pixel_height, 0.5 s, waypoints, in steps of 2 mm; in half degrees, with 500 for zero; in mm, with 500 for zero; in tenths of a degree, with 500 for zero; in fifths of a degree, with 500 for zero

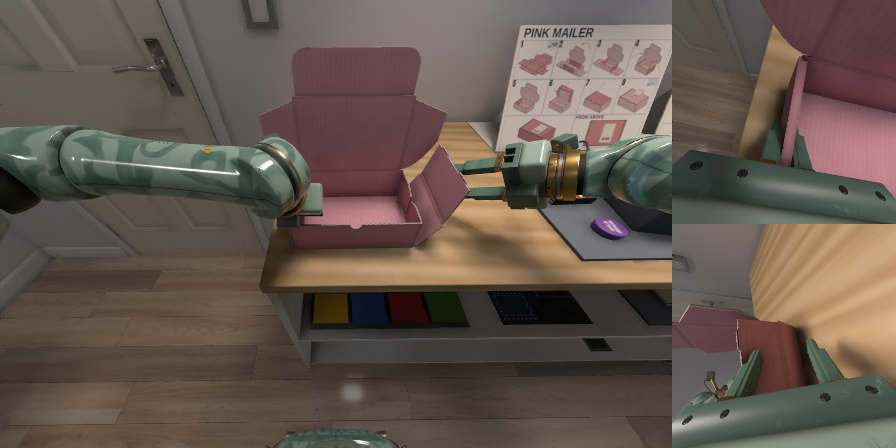R 233 264 337, -68 50 53, 61 79 3, 60. L -79 331 327, -2 82 57, 100 1 2, 9. Base. Head 0 49. Camera 1207, 0 75 66, 100 0 0

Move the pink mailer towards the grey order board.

R420182471500500501501 L298213434501500499491 B500500500
